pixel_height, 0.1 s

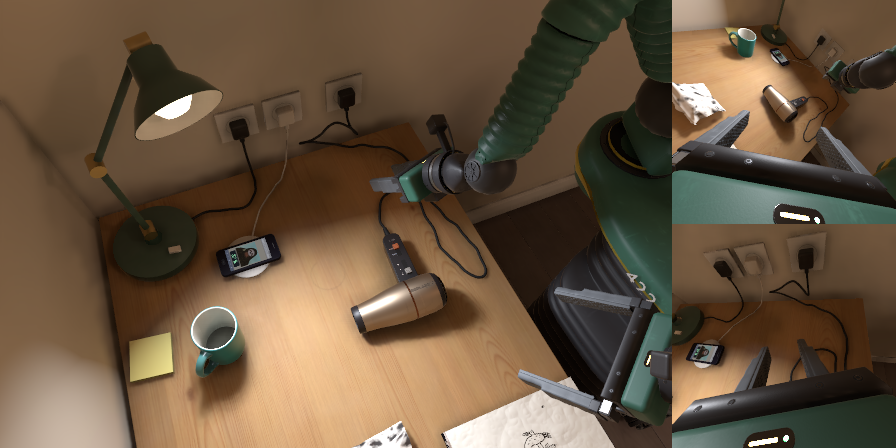R 89 759 560, -48 73 49, 76 7 64, 45. L 269 629 207, -55 67 49, 50 -21 84, 110. Base. Camera 908, -1 86 52, 100 1 0

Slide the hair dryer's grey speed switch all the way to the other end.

R393193146484492492497 L548336280500500500500 B500500500
